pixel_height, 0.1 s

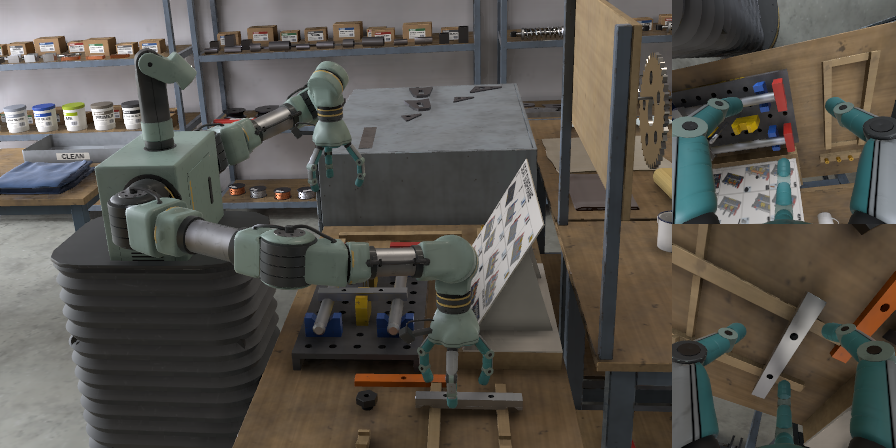R 160 807 1288, -1 100 -5, 20 5 98, 96, tips 0 -56 147, 48 28 147, -48 28 147. L -43 606 1901, 0 100 0, -20 0 98, 103, tips 0 60 147, 52 -30 146, -51 -30 147. Base. Camera 867, -2 35 94, 100 7 0

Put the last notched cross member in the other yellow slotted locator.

R454384058500500500499i500500500m500500500 L334179261500500500501t500500500i500500500m500499500 B500500500
